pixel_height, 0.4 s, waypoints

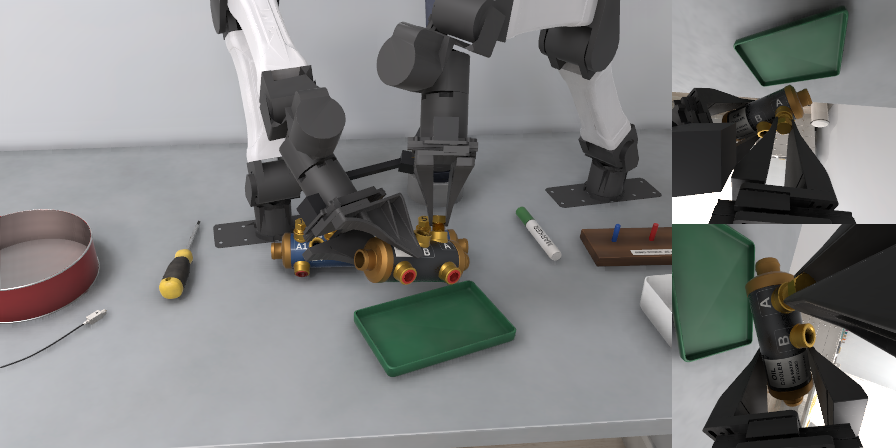R 82 499 670, 50 56 -65, 46 -82 -35, 53. L 130 471 722, -4 83 -56, 99 -3 -10, 17. Camera 636, 0 55 83, 100 0 0

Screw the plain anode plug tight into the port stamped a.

R402259137499499501490 L436219161503445536517
